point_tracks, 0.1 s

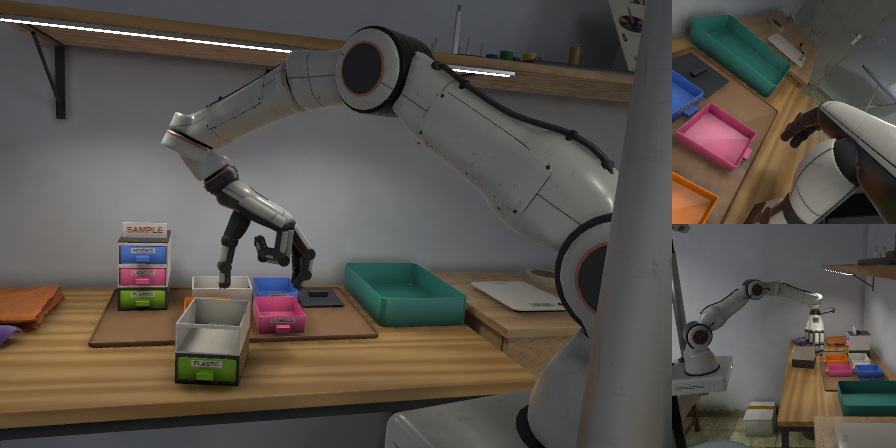R -142 104 1007, -6 99 14, 97 2 24, 117, tips 21 -2 177, 33 135 178, 9 135 178, -14 57 94, -30 56 84. Base. Camera 421, 7 -98 -17
0: (263.4, 215.5, 0.989)
1: (224.6, 277.5, 0.990)
2: (296.1, 277.3, 1.023)
3: (0.021, -0.002, 0.177)
4: (0.033, 0.135, 0.178)
5: (0.009, 0.135, 0.178)
6: (-0.014, 0.057, 0.094)
7: (-0.030, 0.056, 0.084)
base: (0.000, 0.000, 0.000)

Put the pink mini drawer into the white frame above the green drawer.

0: (274.7, 223.4, 1.029)
1: (237.6, 282.8, 1.032)
2: (305.6, 281.9, 1.067)
5: (0.009, 0.136, 0.178)
